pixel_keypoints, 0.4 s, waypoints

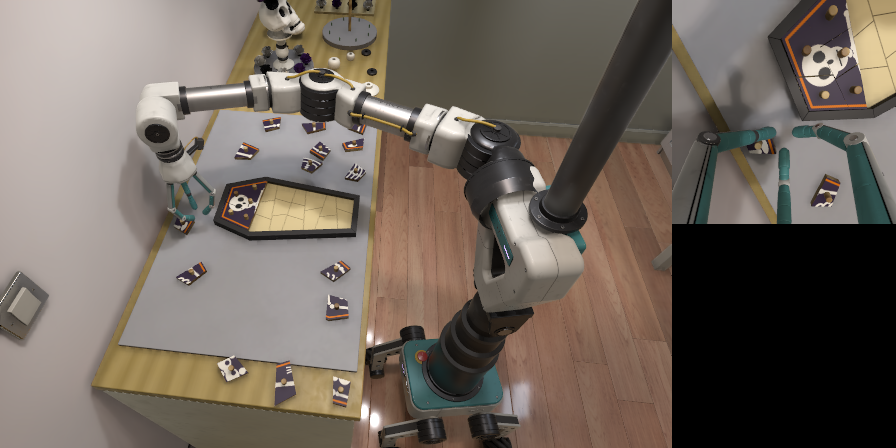R -362 -33 1089, 2 60 80, 51 68 -52, 25, tips 0 -19 199, 17 10 199, -17 10 200. Base. Camera 920, -1 -60 -80

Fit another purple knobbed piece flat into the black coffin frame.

R329442512342480510345494513t500500500i500500500m500500500 B500500500
